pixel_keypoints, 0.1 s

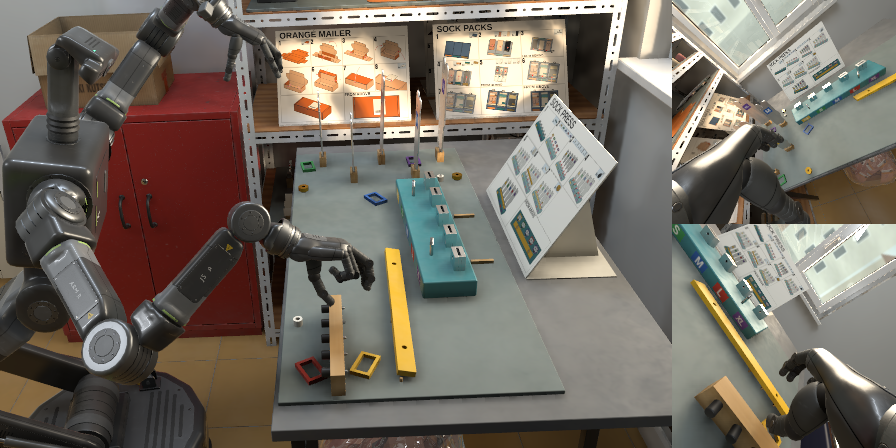R 19 121 1218, 39 88 26, 90 -42 7, 56, tips 15 12 124, 24 83 125, 6 83 125, -10 40 66, -22 39 59. L -195 -349 1570, 3 87 49, -99 11 -12, 96, tips 15 12 123, 21 -106 124, 4 -106 125, -13 -107 122, -28 -104 102. Base. Camera 807, -4 -87 -48

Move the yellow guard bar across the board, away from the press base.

R520499519511594528552580527t500498500i500501500m500501500r500500500l500500500 L411198500391279500441273500 B500500500
